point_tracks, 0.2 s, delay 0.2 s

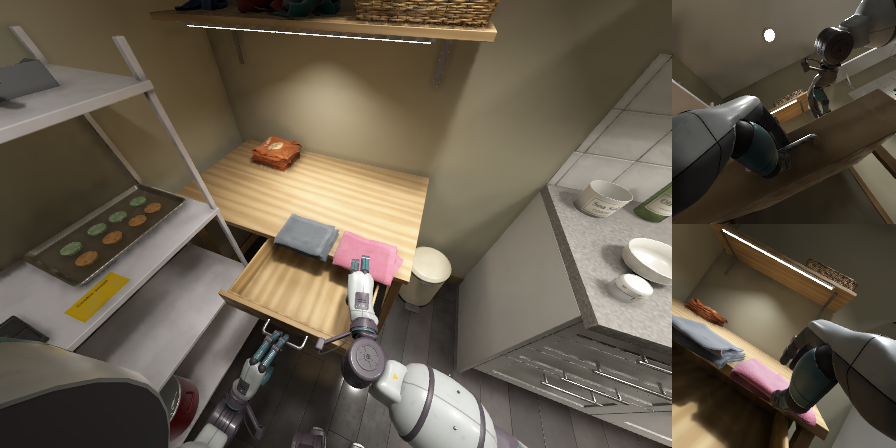R 67 160 689, 9 -9 99, 9 -99 -10, 50, tips 22 23 153, 30 94 155, 6 94 155. L -169 367 701, 52 -51 69, -10 76 64, 7, tips 21 -45 152, 29 -74 154, 6 -72 152. Base. Head 12 48. Camera 1506, 0 -67 -74
0: (356.7, 290.2, 0.570)
1: (355.5, 286.0, 0.693)
2: (357.8, 263.9, 0.686)
3: (0.022, 0.023, 0.153)
4: (0.030, 0.094, 0.155)
5: (0.006, 0.094, 0.155)
10: (251.2, 377.9, 0.619)
11: (281.3, 342.1, 0.710)
12: (280.8, 338.4, 0.693)
13: (0.021, -0.045, 0.152)
14: (0.029, -0.074, 0.154)
15: (0.006, -0.072, 0.152)
base: (0.000, 0.000, 0.000)
head: (0.209, 0.837)

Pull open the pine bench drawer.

0: (356.6, 290.2, 0.570)
1: (355.4, 286.0, 0.693)
2: (357.8, 263.9, 0.686)
4: (0.031, 0.093, 0.155)
10: (250.8, 378.7, 0.618)
11: (281.0, 343.1, 0.710)
12: (280.4, 338.7, 0.690)
13: (0.021, -0.043, 0.152)
14: (0.029, -0.076, 0.154)
15: (0.006, -0.075, 0.152)
